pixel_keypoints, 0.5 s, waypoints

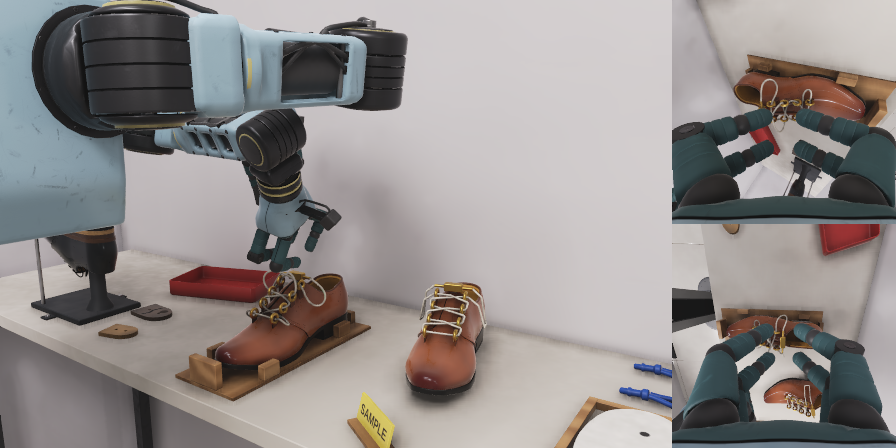R -113 -72 1004, -12 95 28, 58 -16 80, 20, tips 19 -18 131, 19 18 131, -19 18 131, -19 -18 131. L -64 50 877, 8 72 69, -55 61 -58, 20, tips 19 18 109, 19 -18 109, -19 -18 109, -19 18 109. Base. Camera 396, -2 -98 -18

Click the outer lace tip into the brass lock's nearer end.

R441333500428438502441435498t500500500i500501500m500500500r500500500 L441455491445556493459535490t500500500i500501500m500500500r500501500 B500500500
